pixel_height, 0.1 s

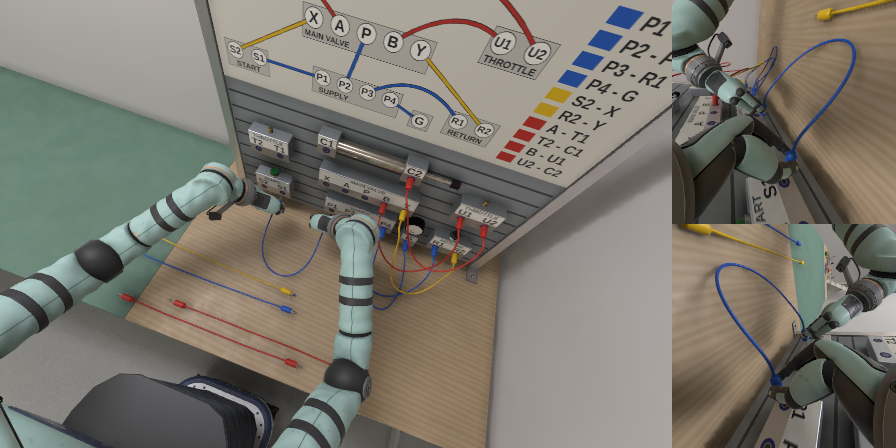R 53 722 413, 23 82 52, -94 5 33, 3, tips 13 29 104, 13 50 105, 5 38 54. L -84 721 462, 15 82 55, -94 -5 33, 2, tips 12 -30 104, 13 -52 105, 6 -38 55. Base. Camera 809, 9 86 50, 99 -11 0

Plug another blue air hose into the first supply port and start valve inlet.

R325222087500500500497t501507498i501493498m500500500 L274204087500500500498t501495498i501506499m500500500 B500500500
